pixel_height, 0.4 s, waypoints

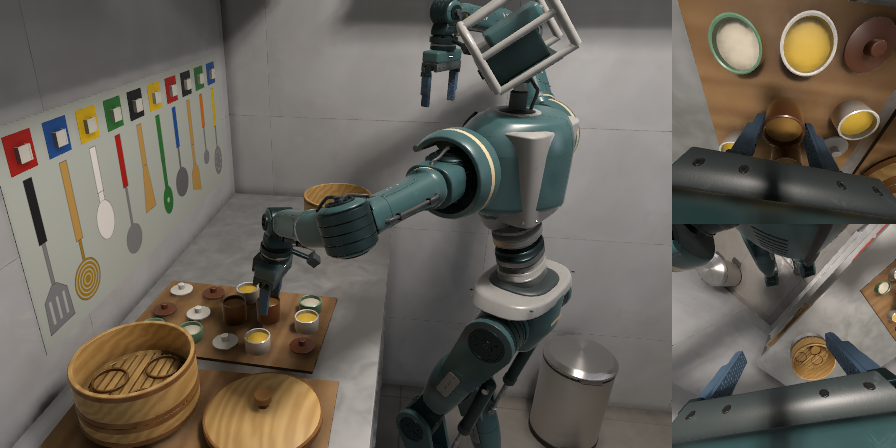R 267 261 1363, 0 100 0, -68 0 -73, 110. L -148 654 1006, -16 99 4, -29 0 -96, 53. Base. Camera 711, 0 41 91, 100 -1 0

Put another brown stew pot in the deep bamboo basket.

R438098451 L282246139500503500493 B500500500
